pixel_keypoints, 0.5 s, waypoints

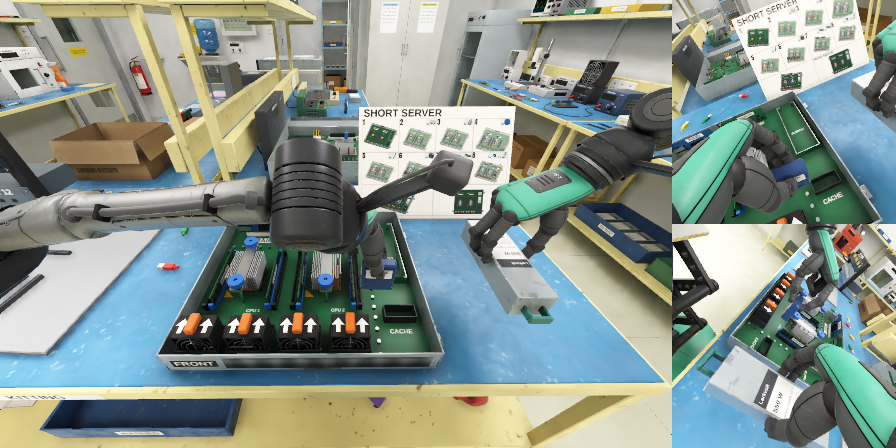R 266 45 397, 0 80 60, -100 -2 2, 49, tips 14 14 124, 24 77 125, 6 78 126, -10 43 56, -22 42 51. L 62 59 369, 34 75 57, -1 61 -79, 13, tips 14 -32 124, 23 -59 125, 6 -60 125, -10 -43 56, -22 -42 51. Base. Camera 433, 0 -79 -61

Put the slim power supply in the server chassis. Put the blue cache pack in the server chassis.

R704438494684540496650540495t501521497i499490499m499489497r500500500l501499501 L515460498541566512540552485t503482494i499509497m500509496r500500500l500500500 B500443500
